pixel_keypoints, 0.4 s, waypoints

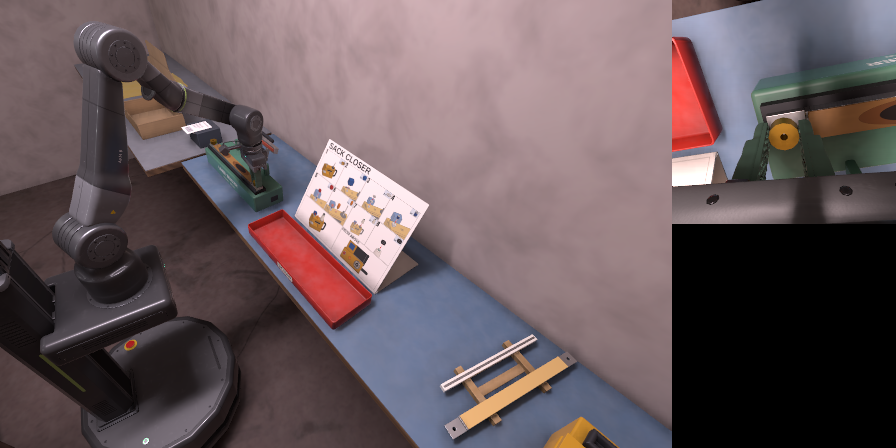R -277 -149 1139, -4 74 68, -55 -58 60, 26. Base. Camera 787, 4 -74 -68

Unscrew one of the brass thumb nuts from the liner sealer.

R416388498422436506419432491 B500500500
